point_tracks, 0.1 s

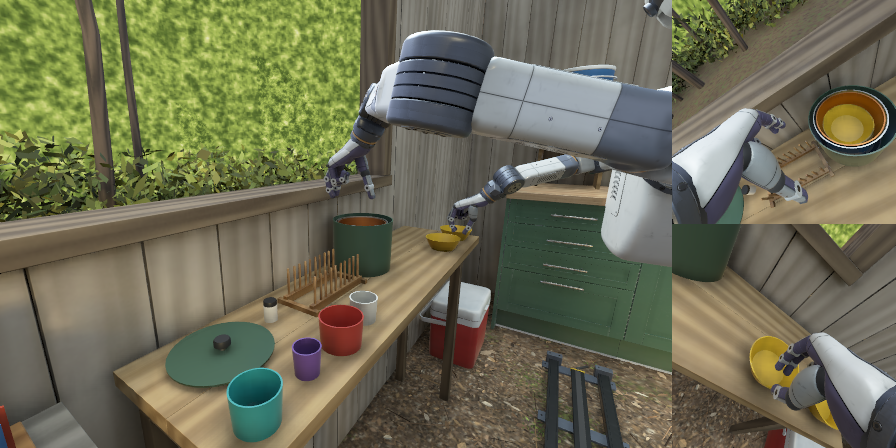R 434 18 1115, -11 94 31, -82 -26 51, 20, tips 15 29 125, 24 64 126, 6 64 125, -10 40 66, -22 39 60. L 40 -78 794, 12 94 33, 80 10 -59, 96, tips 15 9 124, 23 -102 125, 6 -102 125, -10 -40 66, -21 -39 60. Base. Camera 362, 0 -97 -24
0: (467.0, 195.0, 1.078)
1: (464.5, 229.8, 1.105)
2: (453.0, 226.7, 1.125)
3: (0.015, 0.029, 0.125)
4: (0.024, 0.064, 0.126)
5: (0.006, 0.064, 0.125)
6: (-0.010, 0.040, 0.066)
7: (-0.022, 0.039, 0.060)
10: (345.7, 143.1, 0.755)
11: (371.1, 193.1, 0.760)
12: (332.6, 191.0, 0.828)
13: (0.015, 0.009, 0.124)
14: (0.023, -0.102, 0.125)
15: (0.006, -0.102, 0.125)
16: (-0.010, -0.040, 0.066)
17: (-0.021, -0.039, 0.060)
base: (0.000, 0.000, 0.000)

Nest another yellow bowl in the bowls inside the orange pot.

0: (466.8, 194.9, 1.078)
1: (464.3, 229.7, 1.105)
2: (452.9, 226.6, 1.125)
6: (-0.010, 0.040, 0.065)
7: (-0.021, 0.039, 0.060)
10: (339.4, 137.3, 0.725)
11: (366.6, 189.0, 0.734)
12: (326.8, 187.0, 0.801)
14: (0.023, -0.103, 0.126)
17: (-0.021, -0.039, 0.059)
